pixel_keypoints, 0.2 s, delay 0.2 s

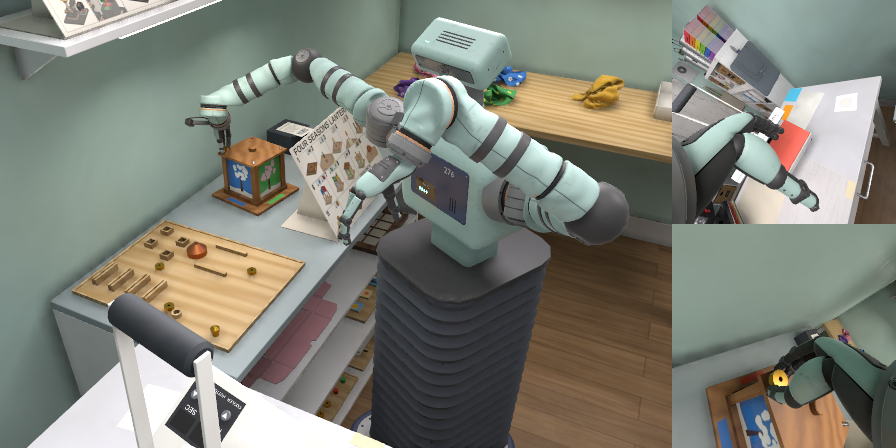R -343 -233 1917, 0 84 54, 10 -54 84, 17, tips 13 25 104, 20 55 105, 5 54 105. L 53 2 946, 0 83 55, 83 -30 46, 81, tips 13 10 103, 18 -89 104, 3 -90 105. Base. Camera 1036, 0 -83 -55

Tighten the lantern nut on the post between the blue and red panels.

R384331499384389502390384497t500499500i500500500 L537395500560485500506515500 B500500500
